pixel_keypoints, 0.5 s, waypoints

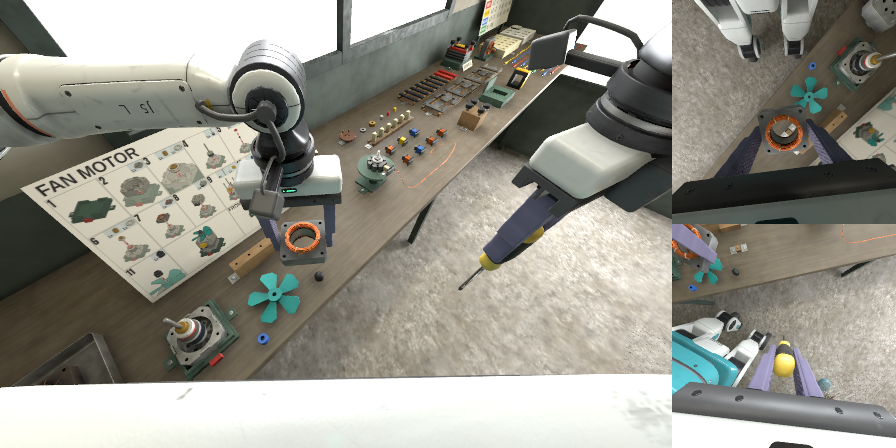R 224 27 314, 0 59 81, 90 -34 25, 29. L -58 29 428, 0 58 81, -100 7 -5, 80. Base. Head -1 54. Camera 1353, 0 -59 -81

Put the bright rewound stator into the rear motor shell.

R745427499663534511674526488 L457452493441525495491518494 B500500561
